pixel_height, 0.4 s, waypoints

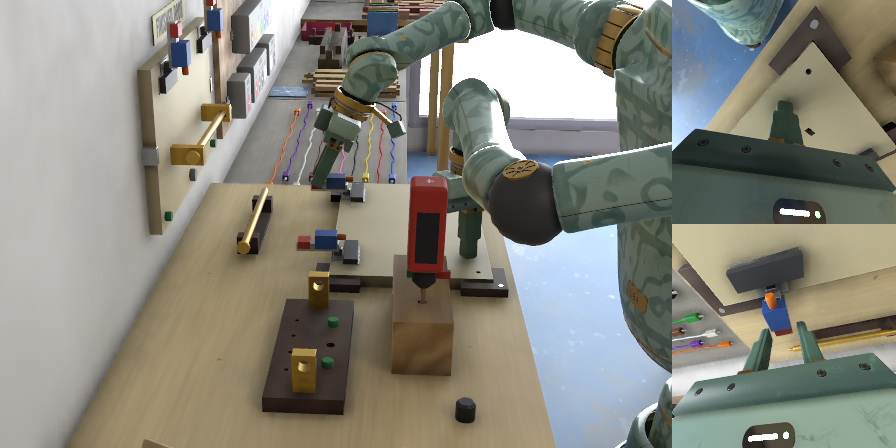R -26 538 1525, -40 91 2, -5 0 -100, 36. L 195 563 1272, 0 100 0, -90 0 -44, 0. Base. Camera 593, 0 38 92, 100 0 0

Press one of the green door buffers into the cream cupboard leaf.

R319157090499503499500 L469230064500500500501 B500500500
